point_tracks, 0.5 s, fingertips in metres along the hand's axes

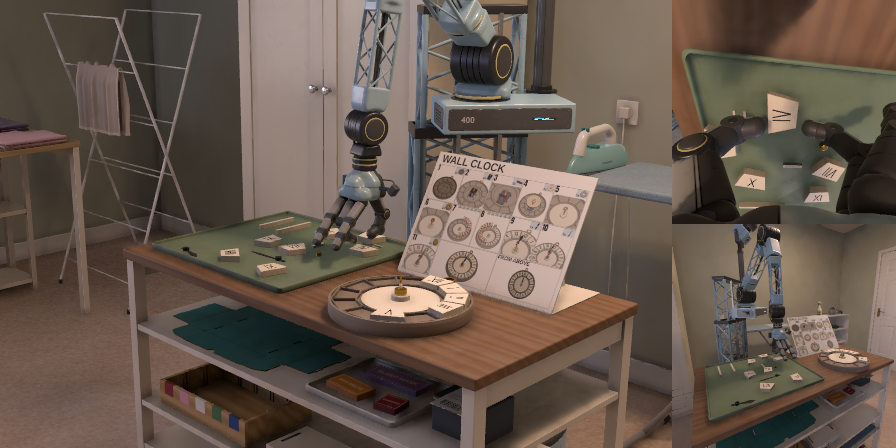R 63 38 2403, -3 97 24, -69 15 -71, 44, tips 0 -35 157, 30 124 157, 0 32 160, -30 125 157. Base. Camera 708, 0 -97 -26
0: (362.7, 190.5, 2.374)
1: (369.6, 236.4, 2.426)
2: (352.1, 240.7, 2.380)
3 thumb: (0.000, -0.035, 0.157)
4 index: (0.030, 0.124, 0.157)
5 middle: (0.000, 0.032, 0.160)
6 ring: (-0.030, 0.125, 0.157)
base: (0.000, 0.000, 0.000)

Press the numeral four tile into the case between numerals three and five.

0: (363.0, 198.0, 2.377)
1: (369.6, 243.7, 2.429)
2: (352.7, 248.1, 2.384)
3 thumb: (0.000, -0.033, 0.157)
4 index: (0.030, 0.123, 0.158)
5 middle: (0.000, 0.031, 0.160)
6 ring: (-0.030, 0.124, 0.157)
